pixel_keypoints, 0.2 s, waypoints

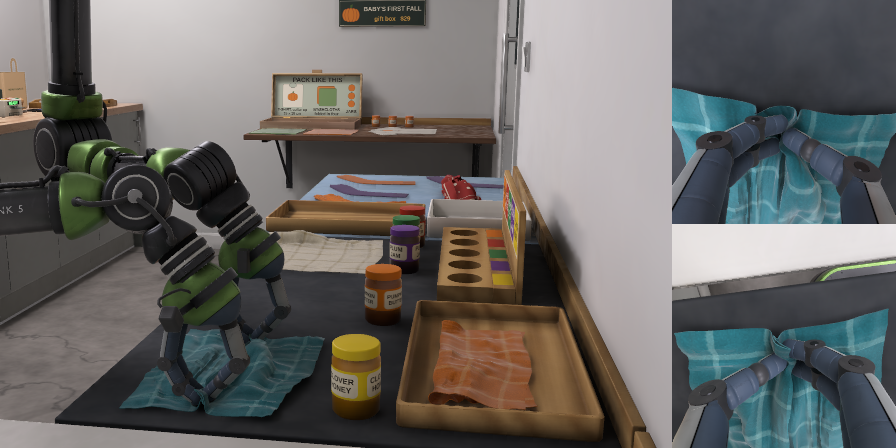R -153 195 896, -1 98 22, -98 -5 18, 0, tips 0 -6 141, 12 6 143, -12 13 146. L -118 156 1080, -1 98 21, 98 5 -18, 0, tips 0 8 141, 12 -5 144, -12 -9 144. Base. Camera 399, 0 -98 -21

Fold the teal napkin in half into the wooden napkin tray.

R365581496376730496360728496t500508496i500494497m500486494 L415523495423647497409646496t500491496i500509496m500507497 B500500500
